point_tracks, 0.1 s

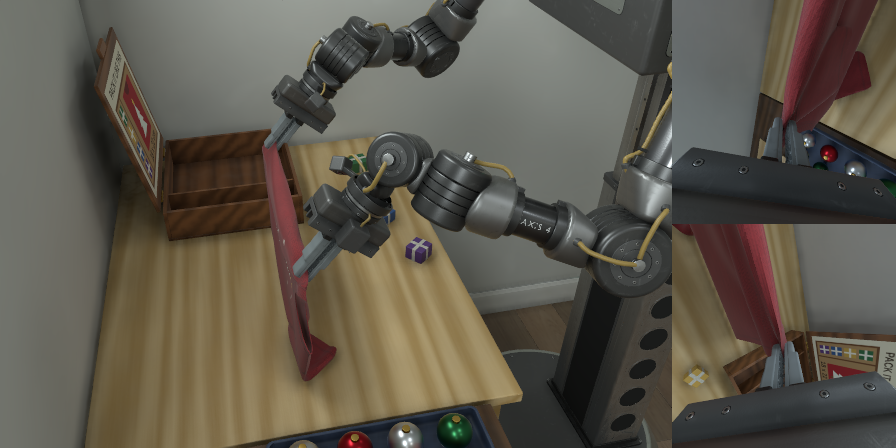R -118 -152 1222, -62 70 35, -76 -43 -49, 4. L -43 64 917, -61 71 35, 77 42 49, 6. Base. Camera 1610, -2 -81 -58
0: (310.8, 93.2, 1.180)
1: (277.4, 145.6, 1.228)
2: (267.0, 139.3, 1.216)
10: (357.5, 207.5, 0.874)
11: (311.8, 271.8, 0.923)
12: (297.2, 264.7, 0.910)
base: (0.000, 0.000, 0.000)

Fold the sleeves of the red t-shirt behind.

0: (303.2, 99.9, 1.185)
1: (270.1, 151.7, 1.232)
2: (260.9, 146.4, 1.222)
10: (347.7, 216.7, 0.880)
11: (303.1, 280.2, 0.930)
12: (287.9, 272.9, 0.916)
